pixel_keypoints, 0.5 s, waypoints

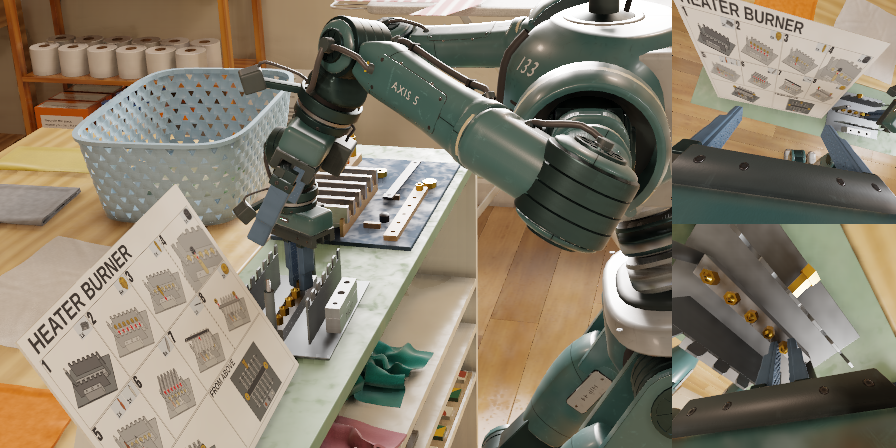R -53 83 1694, 5 92 40, -71 -25 66, 12. L -65 -15 1238, -41 79 46, 25 -39 88, 110. Base. Camera 792, -5 -92 -40

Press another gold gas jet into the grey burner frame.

R460481503469592505460587501 L484344499457445499422514499 B500500500
